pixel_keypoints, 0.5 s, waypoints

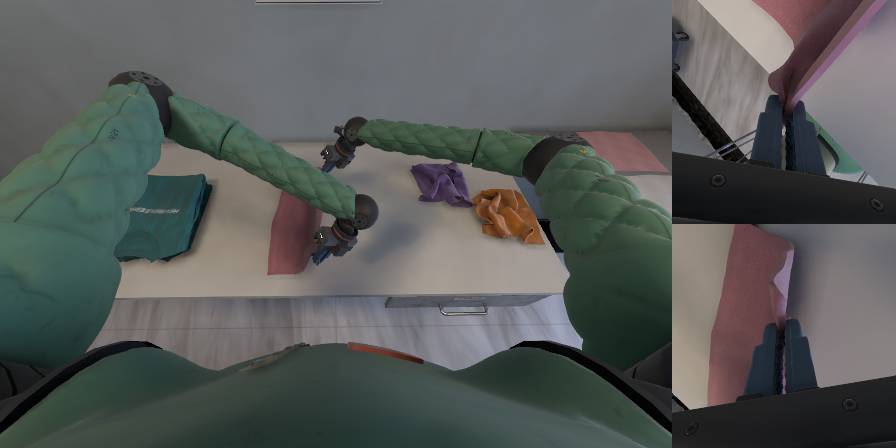R -44 -195 910, -54 46 71, 74 -15 66, 5. L -52 102 713, -54 63 56, 77 9 64, 5. Base. Head 0 56. Camera 1577, 0 -55 -84

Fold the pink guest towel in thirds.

R531413571507438558509438551 L537539575511563566507564573 B500501500 E503499
